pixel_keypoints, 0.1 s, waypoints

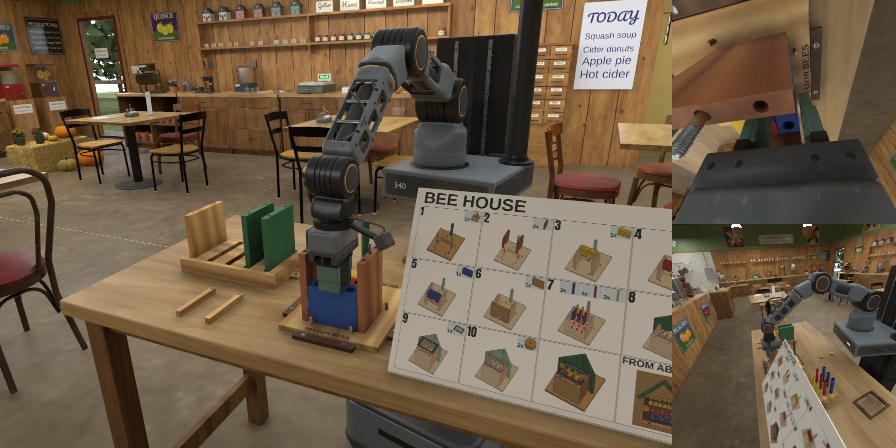R -1 99 832, 2 95 32, -42 30 -86, 37. Base. Camera 468, -3 -94 -33

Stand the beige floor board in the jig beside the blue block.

R496452482504542484490560484 B500500500
